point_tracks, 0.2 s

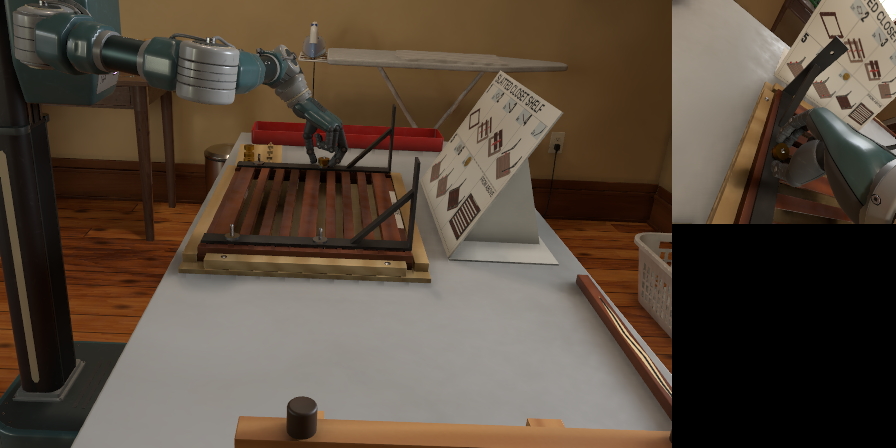R -28 -145 1425, -5 93 37, 98 11 -13, 27, tips 14 26 124, 24 67 125, 6 68 126, -10 40 65, -22 39 59. Base. Camera 464, 5 -93 -38
0: (325.0, 104.0, 1.381)
1: (312.1, 156.7, 1.429)
2: (332.8, 158.7, 1.422)
3: (0.014, 0.026, 0.124)
4: (0.024, 0.067, 0.125)
5: (0.006, 0.068, 0.126)
6: (-0.010, 0.040, 0.065)
7: (-0.022, 0.039, 0.059)
base: (0.000, 0.000, 0.000)

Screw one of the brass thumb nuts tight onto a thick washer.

0: (324.9, 103.9, 1.379)
1: (312.3, 158.0, 1.417)
2: (332.5, 157.2, 1.431)
3: (0.014, 0.025, 0.125)
6: (-0.010, 0.040, 0.066)
7: (-0.021, 0.039, 0.059)
